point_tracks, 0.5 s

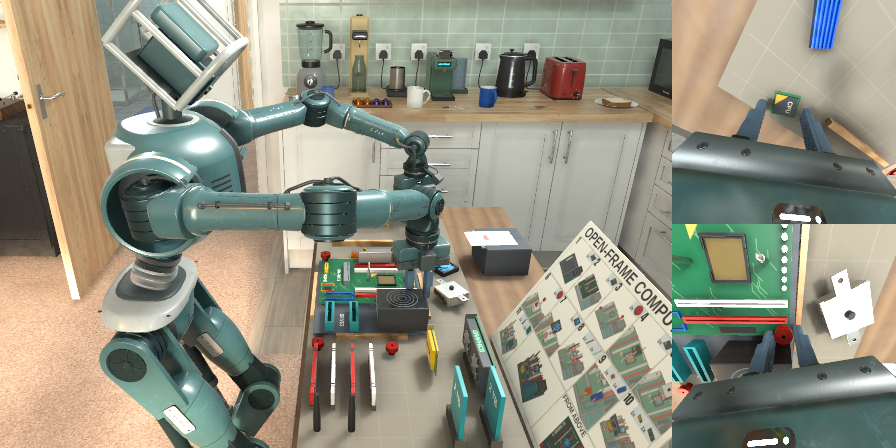R 175 146 1174, 0 90 43, 98 -9 20, 27. L 220 -27 1569, 1 91 42, -92 17 -35, 48. Base. Camera 683, 0 -91 -42
0: (420.5, 241.5, 1.122)
1: (406.2, 292.7, 1.169)
2: (427.1, 290.2, 1.178)
10: (414.2, 173.7, 1.518)
11: (401.7, 215.4, 1.557)
12: (422.4, 211.4, 1.581)
base: (0.000, 0.000, 0.000)

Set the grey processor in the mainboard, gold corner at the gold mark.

0: (420.4, 241.5, 1.123)
1: (412.0, 291.9, 1.172)
2: (421.1, 291.1, 1.175)
10: (414.3, 173.7, 1.518)
11: (401.7, 215.4, 1.557)
12: (422.4, 211.3, 1.581)
